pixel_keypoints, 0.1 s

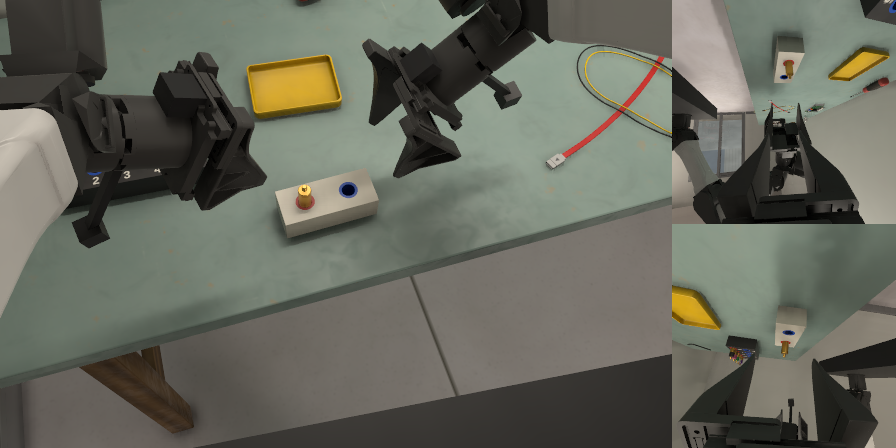R 63 -93 693, -72 51 47, 33 85 -42, 75. L -87 -57 569, 72 -12 68, -50 -76 41, 38. Camera 668, 2 -47 -88

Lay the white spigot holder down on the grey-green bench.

R642284498543335499572430497 L289421500397382499422442502
